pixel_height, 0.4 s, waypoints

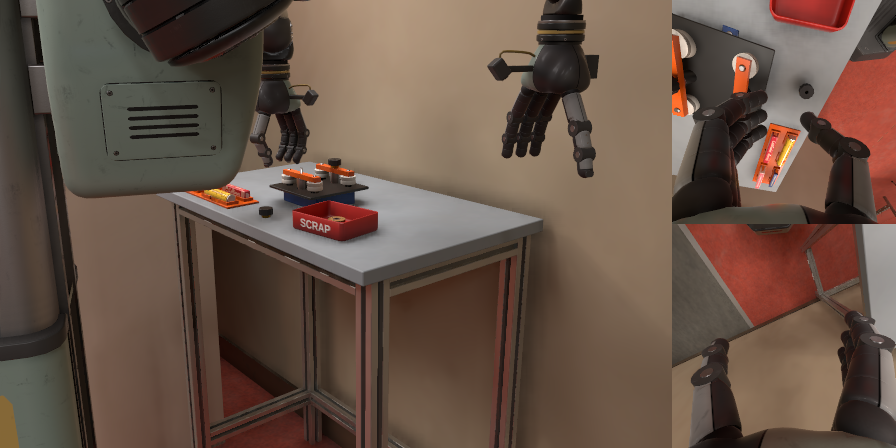R 290 169 903, 0 100 0, -29 0 96, 126, tips 0 -75 145, 23 74 147, 0 74 147, -23 74 147. L -115 239 1293, 1 100 0, -63 1 -78, 38, tips 0 28 144, 23 -27 147, 0 -27 146, -23 -27 146. Base. Camera 353, 0 28 96, 100 1 0

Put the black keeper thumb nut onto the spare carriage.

R550154183500500500500 L263180071499484500501t500501500i500501500m500501500r500501500 B500500500
